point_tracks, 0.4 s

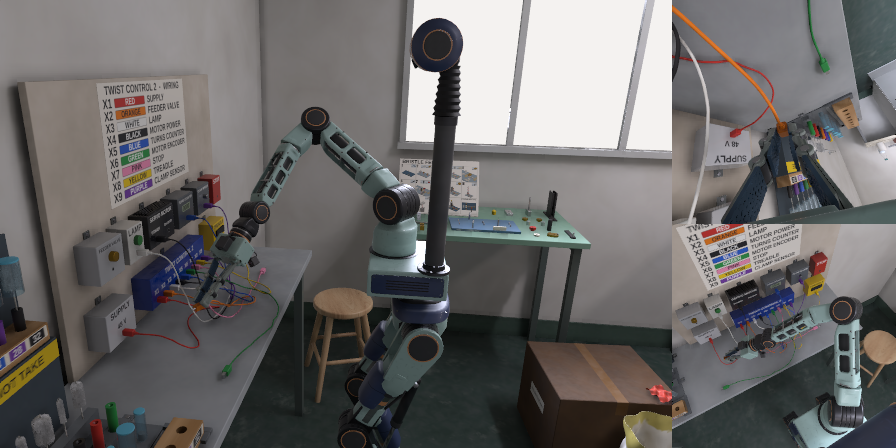R -347 193 1304, -41 80 -43, 85 16 -50, 15. Base. Camera 744, 2 -95 -30
0: (225.5, 258.5, 1.356)
1: (197.7, 295.2, 1.313)
2: (207.2, 298.4, 1.296)
base: (0.000, 0.000, 0.000)

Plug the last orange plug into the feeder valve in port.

0: (226.0, 242.2, 1.312)
1: (193.7, 276.8, 1.285)
2: (197.3, 279.3, 1.271)
